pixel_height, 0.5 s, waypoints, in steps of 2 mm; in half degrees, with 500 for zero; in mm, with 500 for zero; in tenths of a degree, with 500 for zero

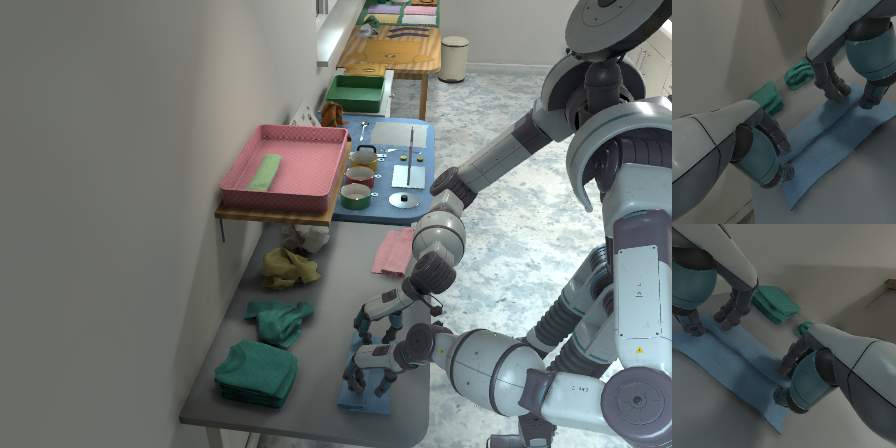R 97 1102 1097, -9 100 2, -100 -9 1, 24, tips 21 36 153, 30 80 155, 6 80 154. L 70 1104 936, -10 100 1, 93 10 -35, 24, tips 21 -36 154, 30 -80 155, 6 -80 155. Base. Camera 1892, -1 56 83, 100 1 0

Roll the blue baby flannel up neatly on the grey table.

R373334401498500489501t500499500i500500500m500500500 L365382400498499489501t500500500i500500500m500500500 B500500500
